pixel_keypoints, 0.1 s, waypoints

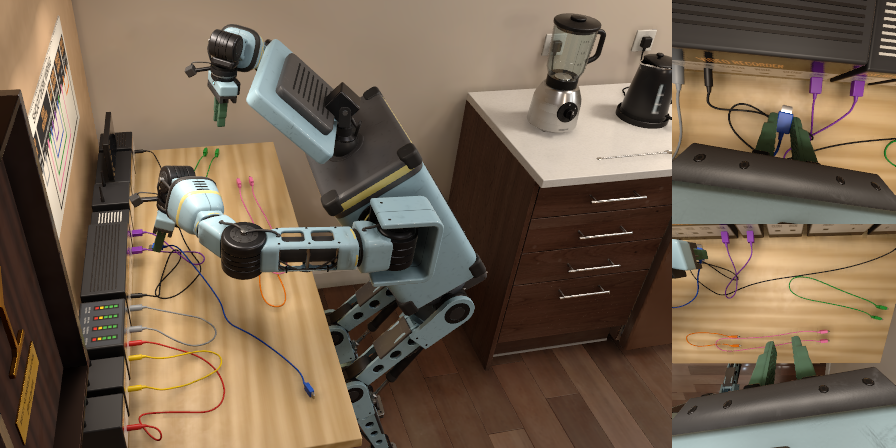R -317 -284 1816, -18 82 55, -42 -56 71, 23. L -458 51 1724, -36 76 54, -7 -60 80, 19. Base. Camera 1184, 5 -80 -59

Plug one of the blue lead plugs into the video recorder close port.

R387281500 L326484507317531504316542509 B500500500
